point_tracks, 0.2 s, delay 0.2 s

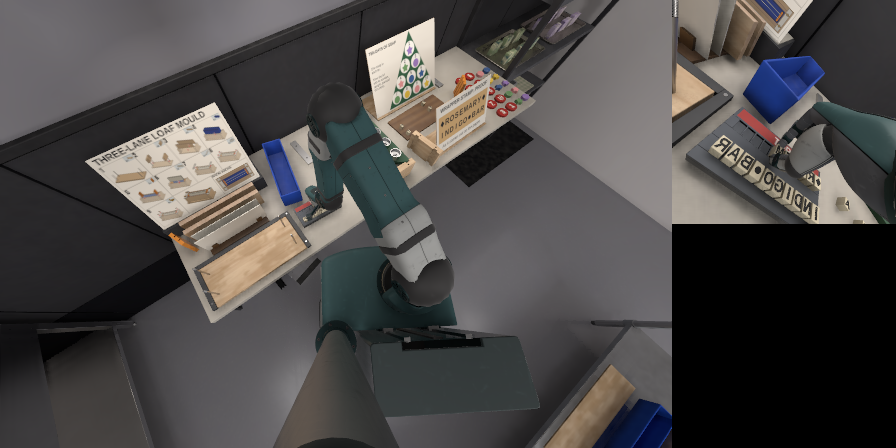R -94 -87 959, -2 37 93, -53 -79 30, 4, tips 15 33 124, 16 59 124, 7 45 63. Base. Head -3 68. Camera 893, 0 -38 -93
0: (311.1, 188.2, 0.848)
1: (314.5, 204.8, 0.955)
2: (311.8, 200.6, 0.963)
3: (0.015, 0.033, 0.124)
4: (0.016, 0.059, 0.124)
5: (0.007, 0.045, 0.063)
base: (0.000, 0.000, 0.000)
head: (-0.046, 1.187)

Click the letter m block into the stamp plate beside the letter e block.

0: (310.8, 187.8, 0.846)
1: (314.3, 204.2, 0.954)
2: (311.9, 200.6, 0.960)
3: (0.017, 0.048, 0.119)
4: (0.018, 0.044, 0.120)
5: (0.007, 0.044, 0.063)
